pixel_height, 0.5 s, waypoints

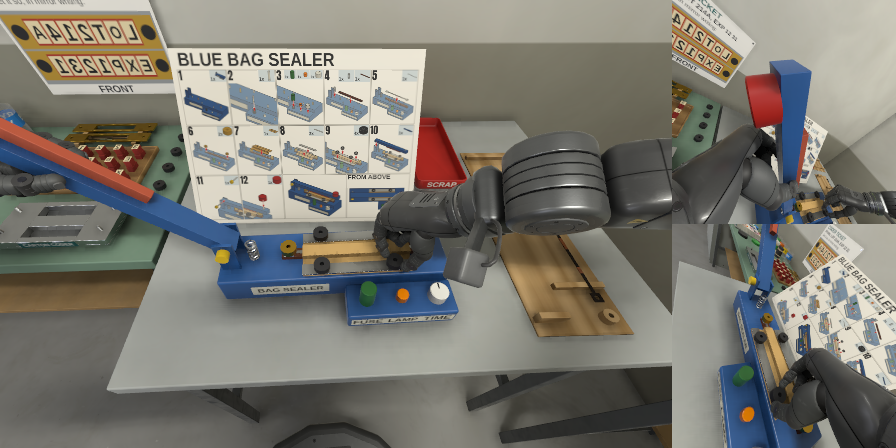R 93 361 237, 0 100 -1, -75 0 66, 10, tips 15 29 125, 15 65 126, 6 43 74, -10 40 66, -22 39 60. L -292 205 247, 98 17 4, 4 0 -100, 16, tips 15 -24 124, 15 -66 126, 6 -45 62, -10 -43 55, -22 -41 51. Base. Head -4 40. Camera 447, 1 77 64, 100 -1 0

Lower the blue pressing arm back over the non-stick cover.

R394256086500604500490t502511497i502489496m500500495r500500495l502500496 L061165243500500500485t502485497i502515496m500500500r500500500l500500500 B500500500
